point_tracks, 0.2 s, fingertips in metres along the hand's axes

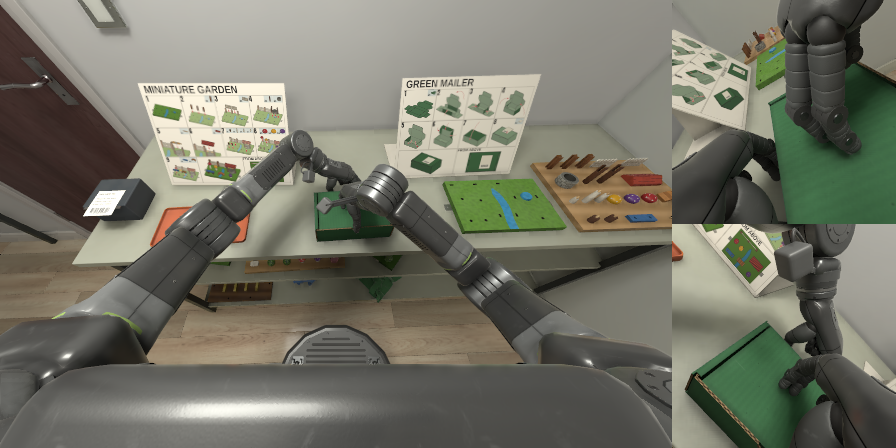R 41 -22 611, 2 59 81, -29 -77 57, 71, tips 15 4 125, 24 90 125, 6 90 125, -10 41 66, -22 39 59. L 28 -91 725, 14 62 77, -98 21 1, 46, tips 15 -16 124, 24 -77 126, 6 -77 125, -10 -40 66, -22 -39 59. Base. Head 0 55. Camera 1382, 0 -55 -84
0: (351.7, 182.9, 0.513)
1: (355.7, 228.2, 0.585)
2: (344.8, 202.9, 0.637)
3 thumb: (0.015, 0.004, 0.125)
4 index: (0.024, 0.090, 0.125)
5 middle: (0.006, 0.090, 0.125)
6 ring: (-0.010, 0.041, 0.066)
7 little: (-0.022, 0.039, 0.059)
10: (338.8, 164.2, 0.632)
11: (333.5, 197.0, 0.725)
12: (353.6, 192.6, 0.724)
13 thumb: (0.015, -0.016, 0.124)
14 index: (0.024, -0.077, 0.126)
15 middle: (0.006, -0.077, 0.125)
16 ring: (-0.010, -0.040, 0.066)
17 little: (-0.022, -0.039, 0.059)
base: (0.000, 0.000, 0.000)
head: (-0.001, 0.960)

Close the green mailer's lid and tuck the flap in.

0: (352.0, 180.8, 0.506)
1: (356.0, 226.8, 0.577)
2: (345.0, 202.3, 0.628)
3 thumb: (0.015, 0.004, 0.124)
4 index: (0.024, 0.088, 0.125)
5 middle: (0.006, 0.087, 0.125)
10: (336.1, 161.2, 0.632)
11: (331.6, 194.3, 0.724)
12: (350.7, 190.1, 0.724)
13 thumb: (0.015, -0.018, 0.124)
14 index: (0.024, -0.073, 0.125)
15 middle: (0.006, -0.075, 0.125)
16 ring: (-0.010, -0.041, 0.066)
17 little: (-0.021, -0.039, 0.059)
